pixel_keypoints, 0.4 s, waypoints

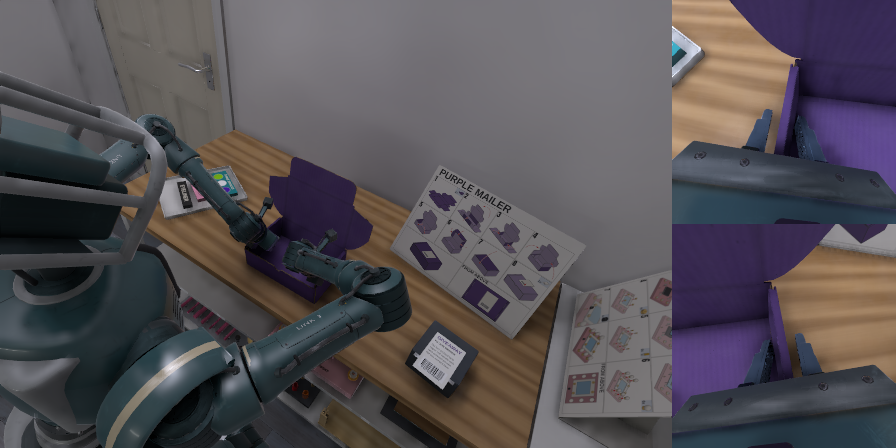R -2 141 1006, 41 31 86, 84 23 -49, 32. L -206 37 1085, 8 13 99, 79 59 -14, 33. Base. Camera 821, 10 -73 -68

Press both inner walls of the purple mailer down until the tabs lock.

R485562496497571495510578499 L416505505434520505422505505 B500500500
